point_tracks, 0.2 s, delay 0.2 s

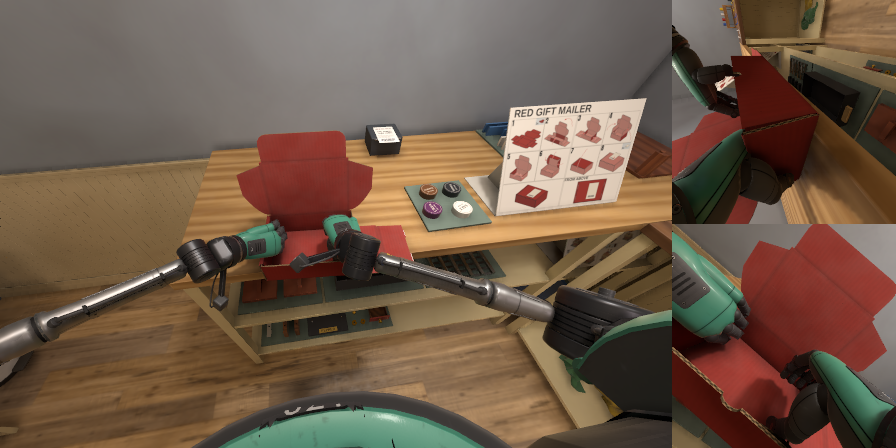R -9 51 620, -6 45 89, -23 -88 42, 57, tips 15 12 124, 21 83 125, 4 83 125, -12 84 122, -28 86 109. L -175 39 658, -14 -20 97, -99 5 -13, 3, tips 15 -38 123, 21 -56 123, 4 -56 125, -12 -56 122, -28 -57 109. Base. Head -9 47. Camera 546, 0 -67 -75
0: (334.2, 221.8, 0.513)
1: (335.0, 257.6, 0.604)
2: (328.2, 229.8, 0.636)
3: (0.015, 0.012, 0.124)
4: (0.021, 0.083, 0.125)
5: (0.004, 0.083, 0.125)
6: (-0.012, 0.084, 0.122)
7: (-0.028, 0.086, 0.109)
10: (263.0, 251.6, 0.542)
11: (265.1, 238.0, 0.657)
12: (274.1, 237.5, 0.660)
13: (0.015, -0.038, 0.123)
14: (0.021, -0.056, 0.123)
15: (0.004, -0.056, 0.125)
16: (-0.012, -0.056, 0.122)
17: (-0.028, -0.057, 0.109)
base: (0.000, 0.000, 0.000)
head: (-0.151, 0.821)

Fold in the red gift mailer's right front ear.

0: (340.9, 219.2, 0.515)
1: (339.4, 251.0, 0.615)
2: (332.7, 221.7, 0.640)
3: (0.016, 0.009, 0.124)
4: (0.021, 0.084, 0.125)
10: (262.9, 254.7, 0.551)
11: (265.3, 239.2, 0.665)
12: (272.9, 238.8, 0.668)
13: (0.021, -0.075, 0.101)
14: (0.020, -0.042, 0.117)
15: (0.005, -0.044, 0.119)
16: (-0.012, -0.050, 0.120)
